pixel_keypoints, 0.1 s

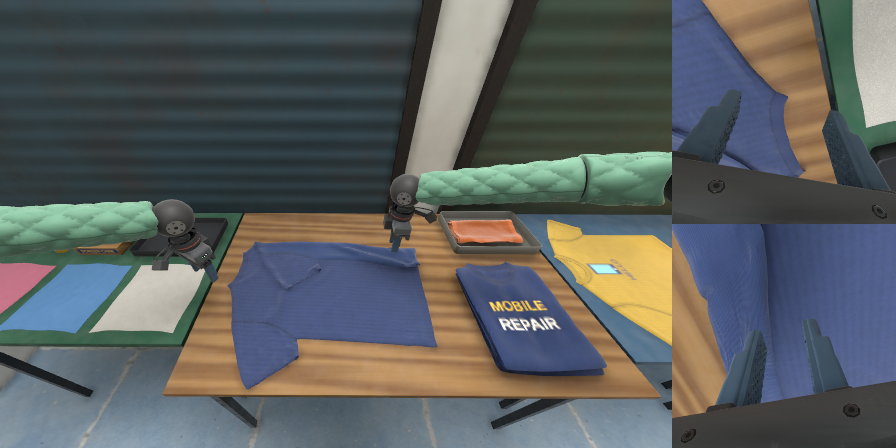R 190 66 783, 0 75 66, -3 66 -75, 30. L -385 141 703, 0 74 67, -87 -34 37, 66. Base. Head 0 41. Camera 1517, 0 -75 -67

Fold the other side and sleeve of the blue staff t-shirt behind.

R577488486567522487571540486 L353528500 B500500500 E500500
